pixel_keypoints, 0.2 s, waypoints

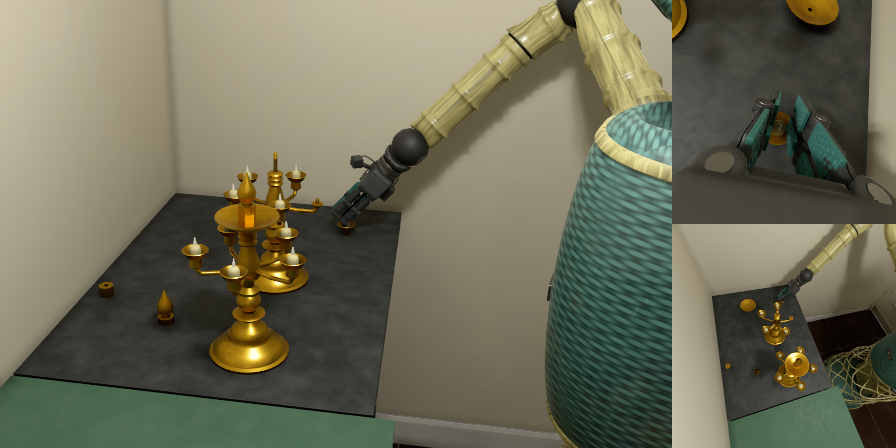R 19 -30 1780, -66 64 39, 14 -41 90, 19. Camera 772, 3 -91 -42

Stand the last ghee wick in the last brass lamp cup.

R540432500505490490509472510
